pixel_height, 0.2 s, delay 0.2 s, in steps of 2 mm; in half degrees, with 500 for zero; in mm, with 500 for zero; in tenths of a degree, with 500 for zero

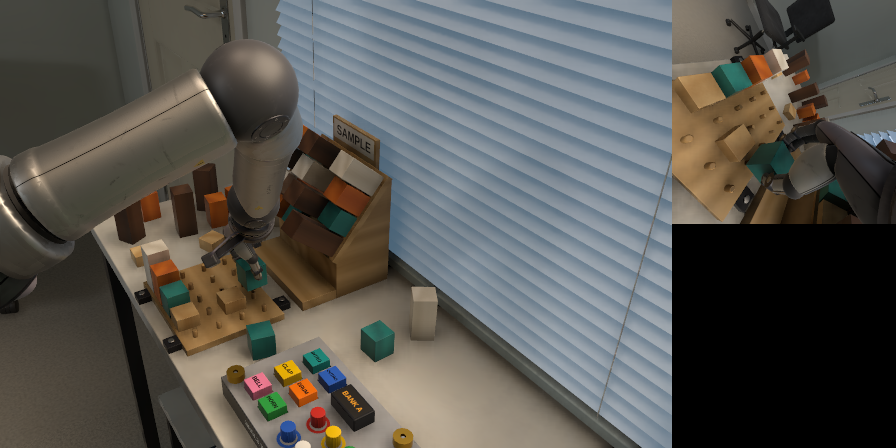R -138 595 860, 20 97 13, -53 -1 85, 31, tips 12 17 104, 20 60 105, 6 61 105, -9 37 47. Base. Camera 1390, 0 51 86, 100 0 0

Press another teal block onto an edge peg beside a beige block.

R250272390499500502485t501515497i498493499m500492498r500500500
